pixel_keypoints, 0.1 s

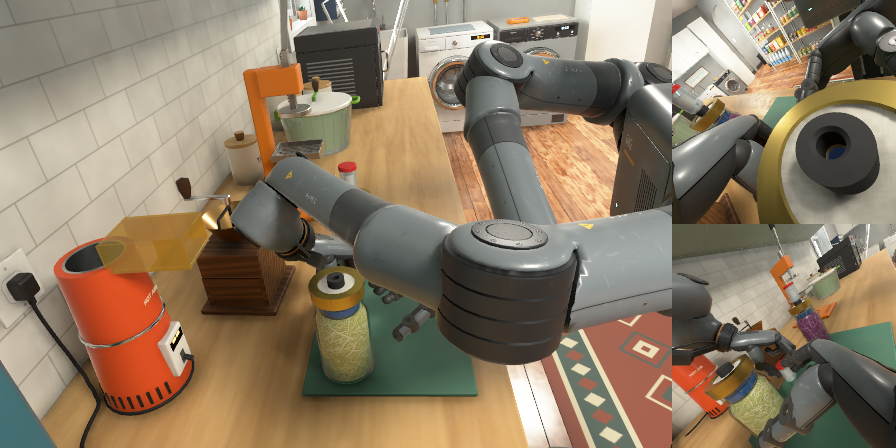R 79 119 673, -87 48 7, -18 -46 87, 93, tips 17 -9 123, 28 98 126, 6 103 124, -18 103 121. L 8 118 766, 12 87 48, -66 43 -62, 22, tips 16 -27 123, 25 -66 125, 6 -67 124, -13 -40 64. Camera 542, -12 -87 -48

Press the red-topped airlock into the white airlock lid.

R626562500566660497543586503t500500500i500503499m500500500r500500500 L495511500498611507509598494t507456478i498524490m500523489r500500497
